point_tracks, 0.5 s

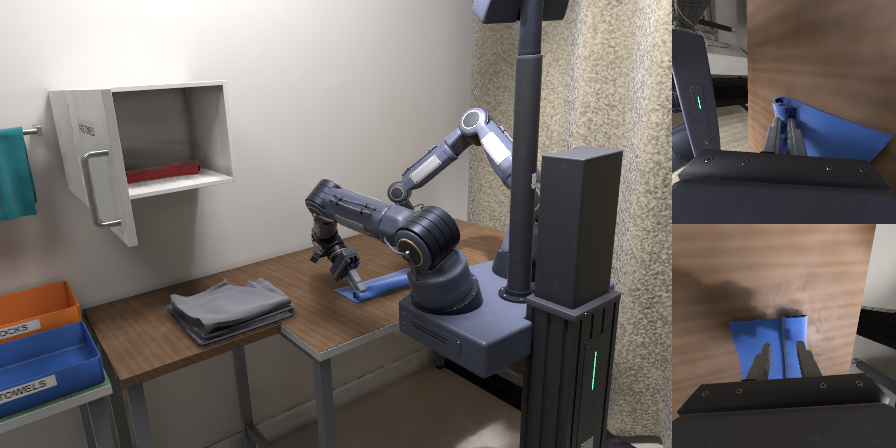R 251 115 1675, 21 98 8, 56 -5 -83, 35. L 73 199 1563, 49 76 -42, -34 61 71, 8. Base. Camera 665, -6 -96 -28
0: (405.0, 222.2, 1.665)
1: (406.4, 258.1, 1.698)
2: (418.0, 258.3, 1.652)
10: (339.7, 257.3, 1.614)
11: (357.4, 290.9, 1.573)
12: (360.9, 286.0, 1.553)
base: (0.000, 0.000, 0.000)

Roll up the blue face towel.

0: (419.9, 226.0, 1.612)
1: (412.3, 258.3, 1.674)
2: (424.6, 263.9, 1.632)
10: (339.7, 257.3, 1.614)
11: (357.4, 291.0, 1.573)
12: (360.8, 286.3, 1.554)
